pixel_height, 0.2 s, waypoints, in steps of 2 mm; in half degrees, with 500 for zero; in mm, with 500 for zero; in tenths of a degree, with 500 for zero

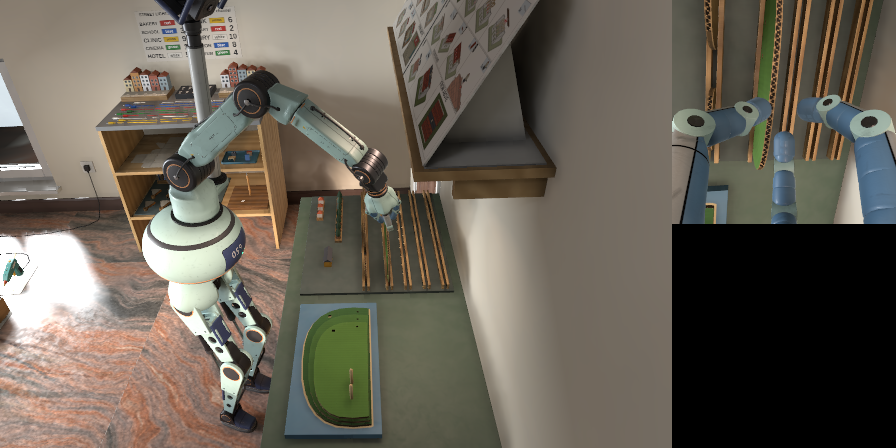R 104 889 1278, 21 92 33, 92 -7 -39, 25, tips 0 -20 147, 17 10 146, -18 10 146. Base. Camera 1909, -3 57 82, 100 6 0

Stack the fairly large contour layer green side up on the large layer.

R388217505490485498500t500500500i500500500m500500500
